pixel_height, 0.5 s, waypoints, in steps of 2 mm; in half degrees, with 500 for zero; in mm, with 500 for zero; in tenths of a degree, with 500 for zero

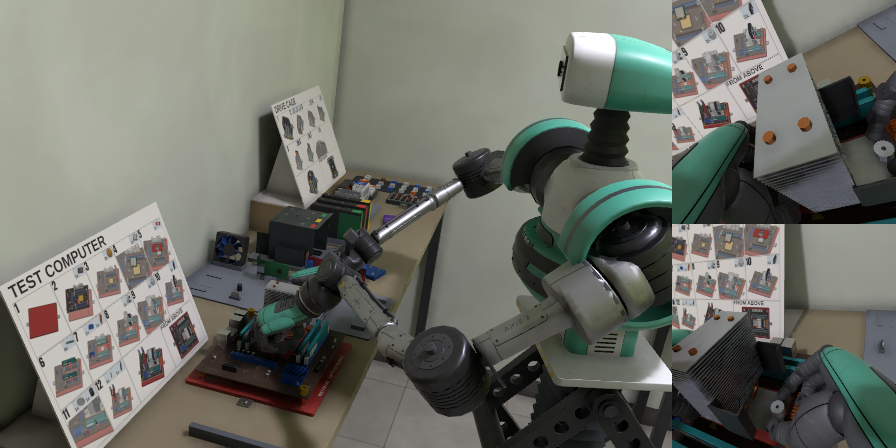R -21 687 1257, -18 70 -69, -97 -2 23, 10, tips 15 29 124, 15 64 125, 6 43 75, -10 40 66, -22 40 59. L -51 702 1153, -2 99 14, 100 3 -6, 2, tips 18 -34 106, 19 -60 108, 7 -43 70, -10 -40 63, -21 -39 56. Base. Camera 1565, 3 35 94, 100 -10 0

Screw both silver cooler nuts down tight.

R292318439t500501500i500500501m499501499r500500500l500500499 L273349431500579500498t502477485i504522485m500500494r500499494l500499496 B500500500
